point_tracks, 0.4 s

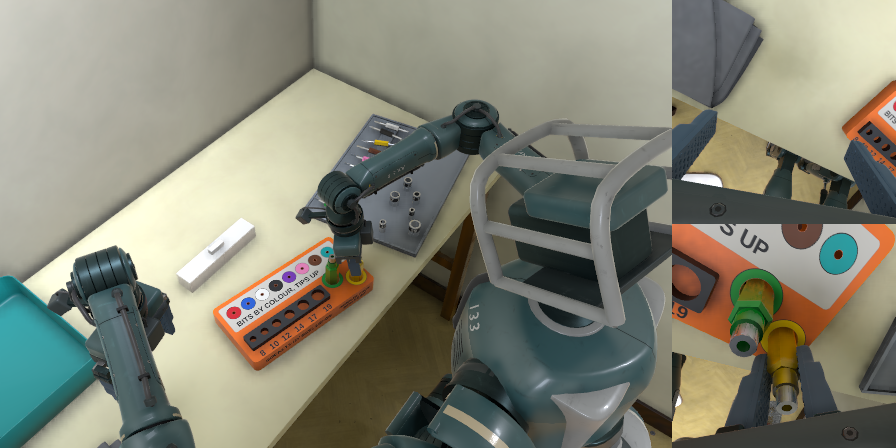R 40 81 1233, 17 66 74, 7 -75 65, 23. L -281 199 896, 0 66 75, 37 -70 61, 110. Base. Camera 1060, 1 -66 -76
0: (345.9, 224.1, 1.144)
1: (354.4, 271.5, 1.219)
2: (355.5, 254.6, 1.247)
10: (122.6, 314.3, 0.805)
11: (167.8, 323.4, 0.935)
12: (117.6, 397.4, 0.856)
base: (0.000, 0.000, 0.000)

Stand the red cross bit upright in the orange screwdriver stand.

0: (345.9, 224.6, 1.146)
1: (354.3, 274.2, 1.216)
2: (355.7, 253.0, 1.252)
10: (122.8, 314.3, 0.805)
11: (167.9, 323.3, 0.935)
12: (117.7, 397.4, 0.856)
